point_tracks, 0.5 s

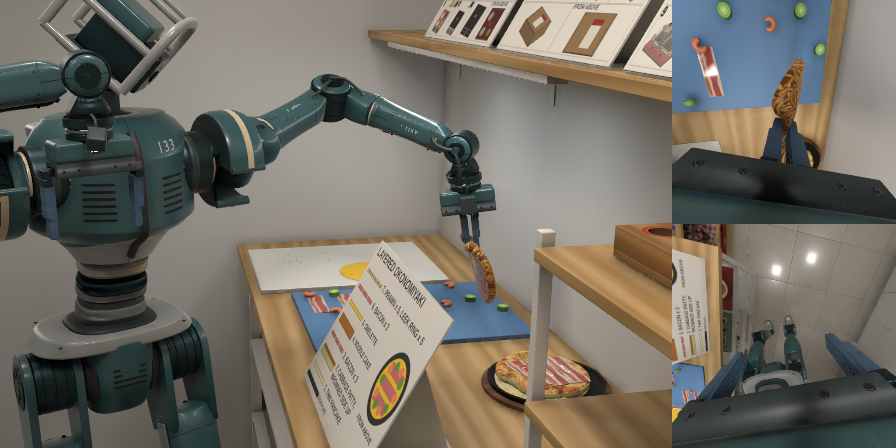R -337 -1 1229, 0 97 26, -82 15 -56, 110. L 285 43 1833, 14 96 25, 99 -12 -10, 7. Base. Camera 711, 0 -97 -25
0: (88.6, 137.8, 1.198)
1: (138.3, 216.0, 1.265)
2: (48.3, 229.6, 1.193)
10: (465.0, 188.0, 1.803)
11: (477.6, 242.8, 1.832)
12: (464.6, 244.3, 1.834)
base: (0.000, 0.000, 0.000)

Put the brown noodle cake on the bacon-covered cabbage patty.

0: (88.4, 137.8, 1.198)
1: (138.2, 216.1, 1.265)
2: (48.2, 229.7, 1.193)
10: (481.7, 197.0, 1.736)
11: (495.9, 253.3, 1.764)
12: (483.6, 255.2, 1.767)
